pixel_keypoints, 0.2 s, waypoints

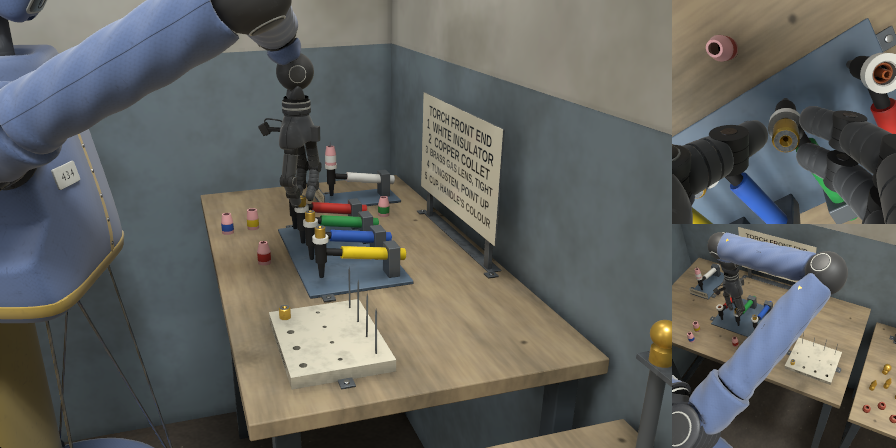R -79 -66 1434, 2 93 37, 34 -35 87, 22, tips 0 -24 177, 15 21 178, -15 21 178. Base. Camera 611, -2 -93 -37

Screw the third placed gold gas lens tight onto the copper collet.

R462375499464460496464449502t500497500i500504500m500504500 B500500500
